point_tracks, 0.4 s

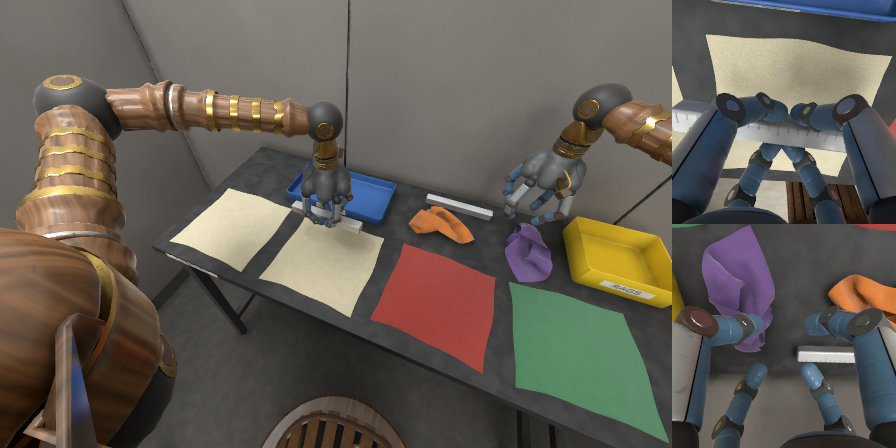R 518 -41 716, 0 67 74, -38 -69 62, 66, tips 0 -43 179, 43 0 179, 0 43 179, -43 0 179. L -23 -24 750, 1 67 75, 89 -35 30, 26, tips 0 24 177, 18 10 175, -7 -22 177, -21 -12 176. Base. Head 18 48. Camera 657, 0 -66 -75
0: (549.1, 172.7, 0.627)
1: (535.9, 218.6, 0.690)
2: (510.2, 198.2, 0.743)
3: (0.000, -0.043, 0.179)
4: (0.043, 0.000, 0.179)
5: (0.000, 0.043, 0.179)
6: (-0.043, 0.000, 0.179)
10: (325.5, 182.2, 0.661)
11: (334.2, 212.0, 0.757)
12: (319.9, 217.4, 0.743)
13: (0.000, 0.024, 0.177)
14: (0.018, 0.010, 0.175)
15: (-0.007, -0.022, 0.177)
16: (-0.021, -0.012, 0.176)
base: (0.000, 0.000, 0.000)
head: (0.313, 0.839)

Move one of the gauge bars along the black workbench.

0: (530.9, 169.8, 0.653)
1: (519.5, 213.7, 0.718)
2: (496.3, 193.9, 0.770)
10: (297.1, 182.0, 0.671)
11: (306.4, 212.3, 0.766)
12: (296.7, 215.9, 0.756)
13: (0.000, 0.004, 0.166)
14: (-0.002, -0.012, 0.162)
15: (0.000, 0.007, 0.159)
16: (0.005, 0.009, 0.160)
head: (0.311, 0.838)
